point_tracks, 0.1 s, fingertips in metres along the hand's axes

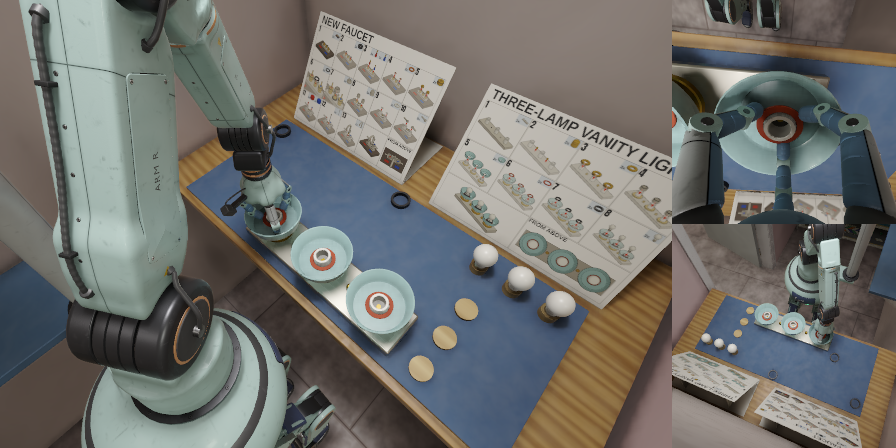R -148 -19 812, 4 57 82, -37 -75 55, 50, tips 0 -35 146, 24 14 144, -31 17 146. Base. Camera 743, -4 -57 -82
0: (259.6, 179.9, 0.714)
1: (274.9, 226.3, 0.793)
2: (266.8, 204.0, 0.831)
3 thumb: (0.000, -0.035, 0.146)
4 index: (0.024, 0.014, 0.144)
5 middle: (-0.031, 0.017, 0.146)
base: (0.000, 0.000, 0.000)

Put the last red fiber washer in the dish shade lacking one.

0: (259.5, 179.6, 0.714)
1: (274.0, 223.8, 0.797)
2: (267.5, 205.8, 0.827)
3 thumb: (0.000, -0.034, 0.146)
4 index: (0.023, 0.014, 0.144)
5 middle: (-0.030, 0.017, 0.146)
